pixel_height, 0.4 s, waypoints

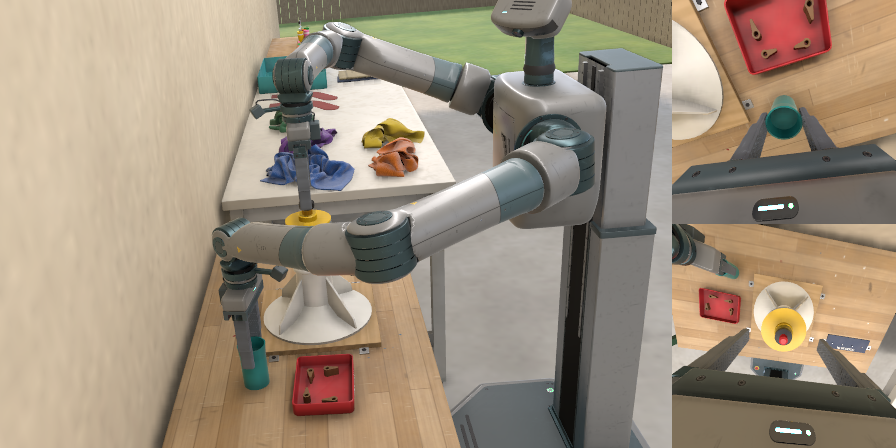R -110 540 1399, 0 100 0, -5 0 100, 128. L -234 794 1163, 0 100 0, -15 0 -99, 58. Base. Camera 869, -3 41 91, 100 8 0

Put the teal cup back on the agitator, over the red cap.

R304169367 L250315155500500500498 B500500500
